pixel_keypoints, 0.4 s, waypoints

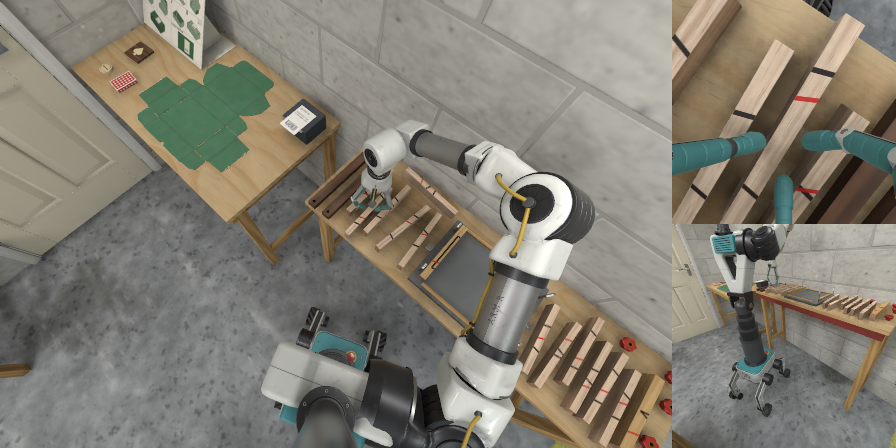R 111 -64 993, 1 36 93, -74 -62 25, 34, tips 0 -24 200, 21 12 200, -20 12 200. Base. Head 20 69. Camera 1783, 0 -36 -93

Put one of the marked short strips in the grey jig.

R536445496537477498526465495t500501500i499500500m500500500 B500500500
